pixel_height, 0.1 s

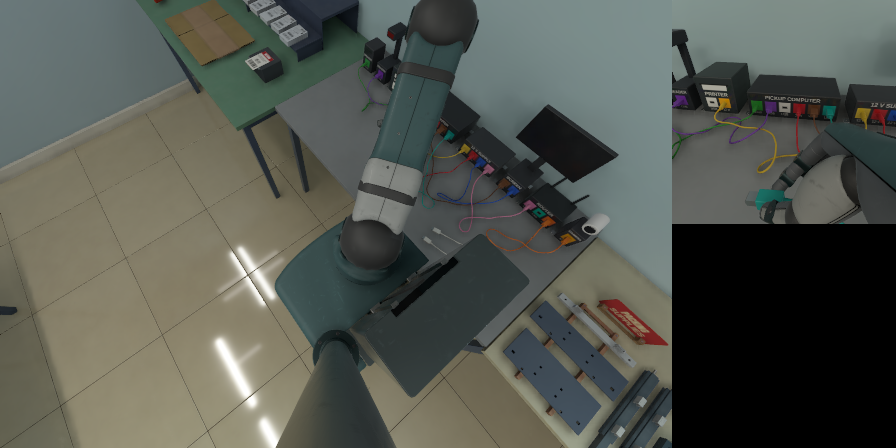R 192 774 627, -38 78 50, 89 14 44, 4, tips 16 34 125, 16 59 126, 7 45 63. Base. Head -38 69. Camera 903, 0 93 36, 100 0 0

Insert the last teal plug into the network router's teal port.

R387141130500500500496t501510497i501490497m500500501 B520499453
